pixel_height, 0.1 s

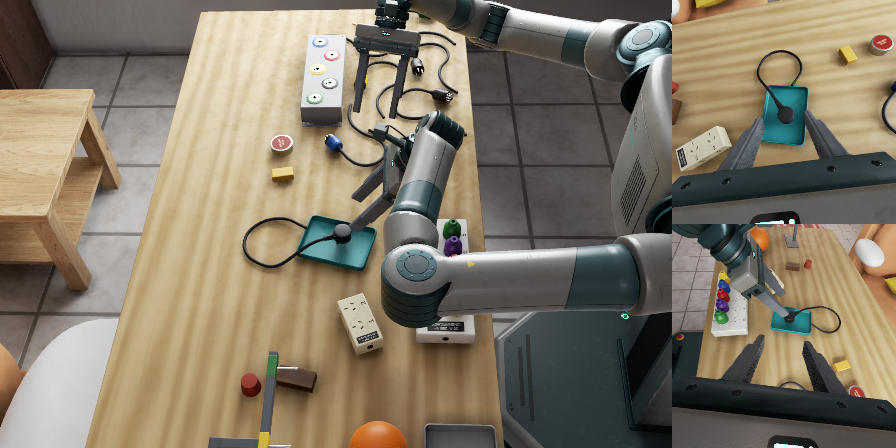R 25 1044 1118, -21 70 -68, -96 0 29, 65. L -15 1146 934, -58 81 2, 7 3 100, 68. Camera 1259, -4 79 62, 100 5 0

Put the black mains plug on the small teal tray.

R374109215 L367197152500500500500
